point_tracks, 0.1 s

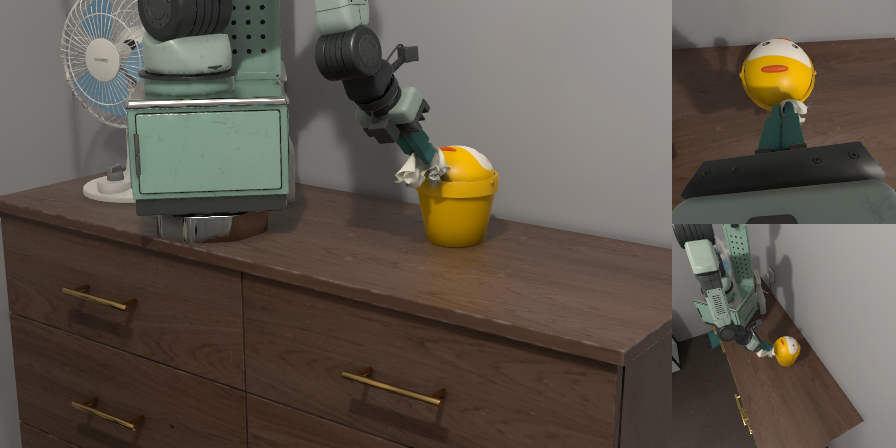R 134 -109 1713, 52 60 61, 77 -4 -63, 5. Camera 511, -1 -96 -27
0: (383.2, 101.1, 1.640)
1: (415.0, 153.3, 1.721)
2: (428.6, 152.1, 1.705)

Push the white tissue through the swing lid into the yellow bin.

0: (384.1, 100.1, 1.642)
1: (414.6, 155.6, 1.719)
2: (425.4, 156.2, 1.704)
